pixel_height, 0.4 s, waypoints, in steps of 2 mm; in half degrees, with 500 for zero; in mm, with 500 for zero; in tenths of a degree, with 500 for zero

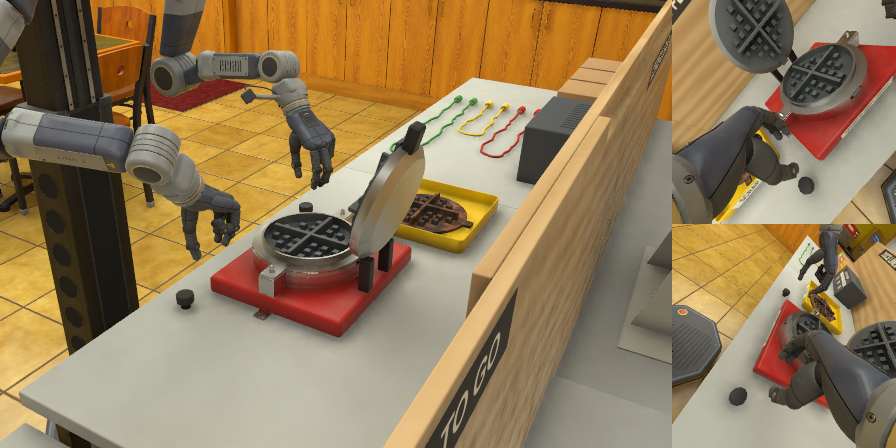R -204 568 982, 0 100 0, 54 0 84, 47, tips 15 16 125, 23 78 125, 7 78 126, -10 40 66, -22 39 60. L -45 563 1265, 0 100 0, -67 0 74, 46, tips 15 -16 125, 24 -77 126, 7 -77 125, -10 -40 66, -22 -40 59. Base. Camera 1484, 1 47 88, 100 -3 0

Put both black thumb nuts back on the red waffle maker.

R182278429500478500499t500501500i500500500m500500500r500500500l500500500 L304191429500463500501t500500500i500499500m500499500r500500500l500500499 B500500500
